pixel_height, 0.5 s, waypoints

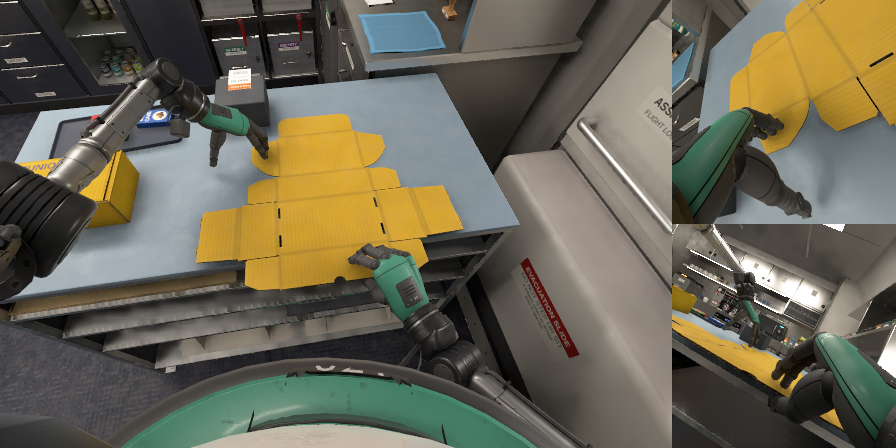R 41 528 251, -48 61 63, -23 -78 58, 15, tips 15 24 125, 24 55 125, 6 52 126, -10 41 66, -21 39 59. L -223 534 522, -10 100 -2, -94 -10 -34, 96, tips 15 10 124, 21 -104 125, 4 -104 125, -13 -105 122, -28 -103 103. Base. Head 4 56. Camera 557, 0 84 54, 100 0 0

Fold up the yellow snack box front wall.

R358260035498500504485t504537485i496483493m498482489r500500497l501500497 L238158017499500502499t500500500i500501500m498496501r500500500l500500500
